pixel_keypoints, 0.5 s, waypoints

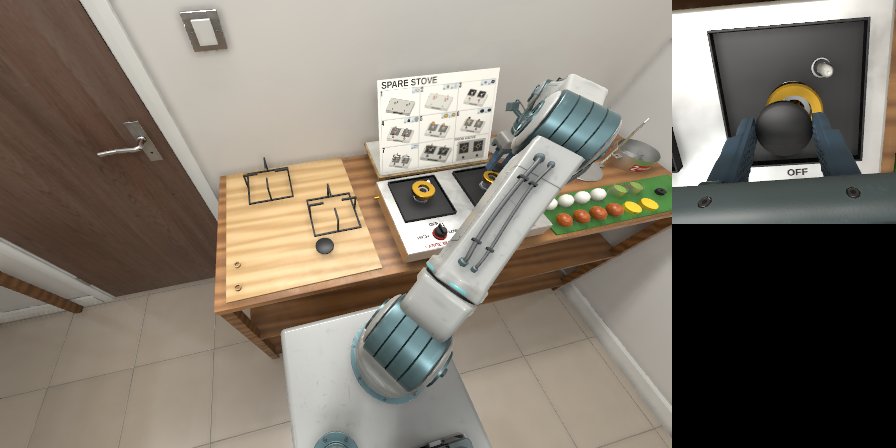R 506 -185 819, -2 51 86, 97 -18 14, 45. Base. Head -14 54. Camera 728, 0 -58 -81

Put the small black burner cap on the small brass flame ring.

R683374523652420522667416519 B500500500
